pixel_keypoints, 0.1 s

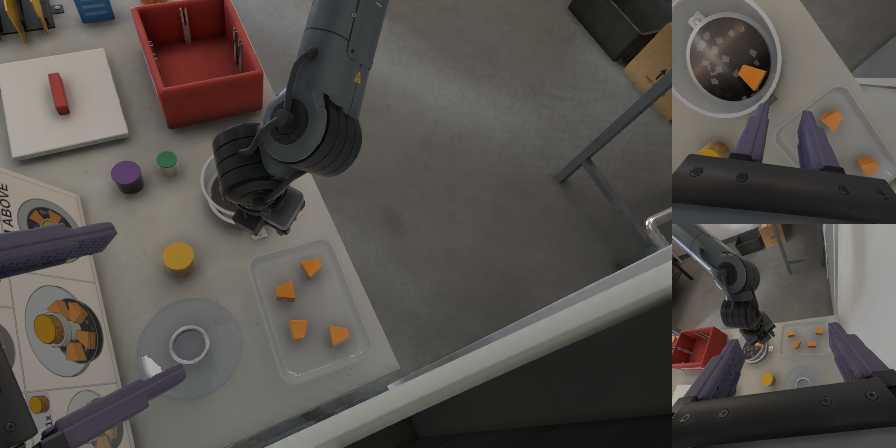R -137 56 292, 56 -18 81, 49 86 -15, 94. L -97 -9 668, -4 25 97, 87 48 -8, 35. Camera 1497, 16 -44 -88

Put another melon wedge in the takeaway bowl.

R091765500 L421468490451521487425485497
